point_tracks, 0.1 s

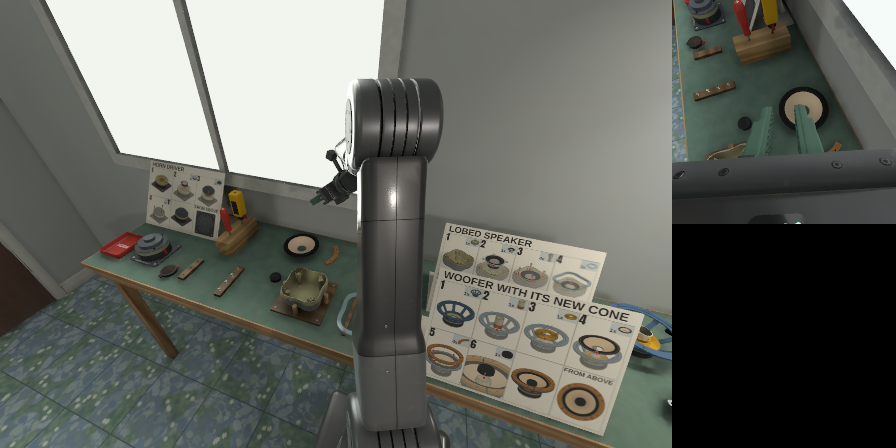R -61 -80 855, -63 26 73, 57 -48 66, 21. Base. Camera 758, 0 -81 -59
0: (339.8, 184.4, 0.767)
1: (312.1, 200.9, 0.842)
2: (320.0, 195.5, 0.869)
base: (0.000, 0.000, 0.000)

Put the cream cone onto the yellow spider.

0: (340.3, 184.4, 0.767)
1: (312.5, 200.9, 0.842)
2: (320.4, 195.5, 0.869)
base: (0.000, 0.031, -0.001)
